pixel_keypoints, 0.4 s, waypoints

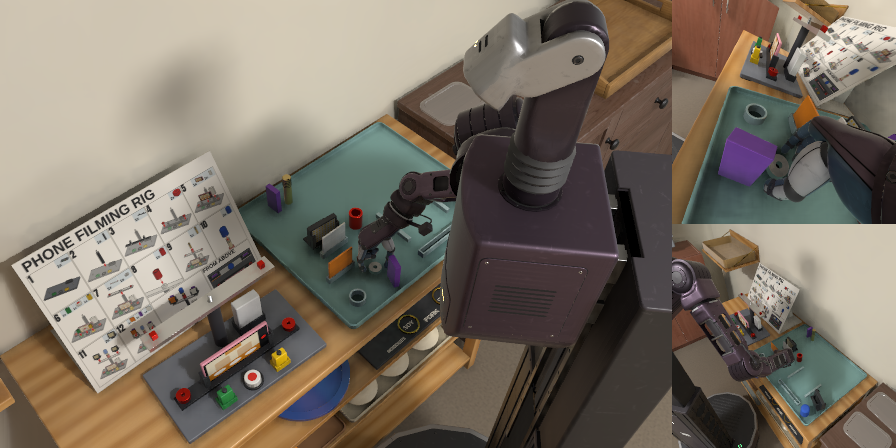R 85 90 1456, 5 80 60, -98 16 -13, 24, tips 13 14 104, 13 65 105, 5 37 62, -8 33 55, -18 32 50. Base. Camera 1184, -1 -65 -76

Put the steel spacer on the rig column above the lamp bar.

R537495501546559500530563501t500506500i500495500m500500500r501500500l500500500 B500500500
